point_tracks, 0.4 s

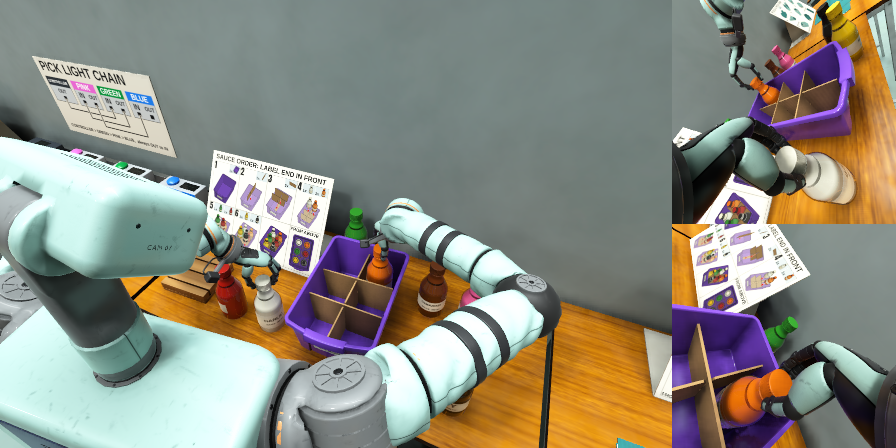R 114 65 957, 3 75 66, -13 -65 75, 28, tips 14 16 105, 18 58 105, 4 56 106. L -174 139 913, 4 76 65, -94 25 -23, 33, tips 13 -16 104, 18 -61 105, 3 -61 105. Base. Camera 854, -3 -76 -65
0: (382.8, 211.9, 0.878)
1: (382.7, 255.9, 0.939)
2: (378.5, 242.3, 0.975)
3: (0.014, 0.016, 0.105)
4: (0.018, 0.058, 0.105)
5: (0.004, 0.056, 0.106)
10: (253.2, 245.0, 0.835)
11: (251.1, 284.5, 0.907)
12: (272.9, 278.3, 0.919)
13: (0.013, -0.016, 0.104)
14: (0.018, -0.061, 0.105)
15: (0.003, -0.061, 0.105)
base: (0.000, 0.000, 0.000)

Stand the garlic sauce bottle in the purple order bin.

0: (382.2, 217.0, 0.887)
1: (381.4, 258.1, 0.953)
2: (378.5, 248.6, 0.978)
3: (0.016, 0.047, 0.095)
4: (0.017, 0.037, 0.098)
5: (0.004, 0.045, 0.101)
10: (253.0, 245.1, 0.835)
11: (254.7, 283.6, 0.909)
12: (269.0, 279.5, 0.917)
13: (0.015, -0.037, 0.099)
14: (0.017, -0.047, 0.102)
15: (0.003, -0.055, 0.103)
